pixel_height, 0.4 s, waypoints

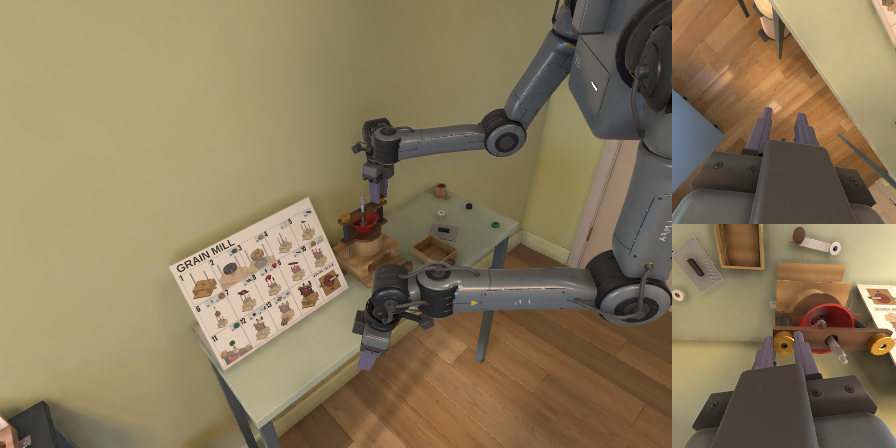R 69 695 1070, 0 100 0, -62 0 -79, 28. L -2 741 538, -25 97 5, 19 0 98, 34. Base. Camera 908, -5 59 80, 100 9 0

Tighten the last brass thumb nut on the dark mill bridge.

R378195213501403499510 L366354167 B500500500
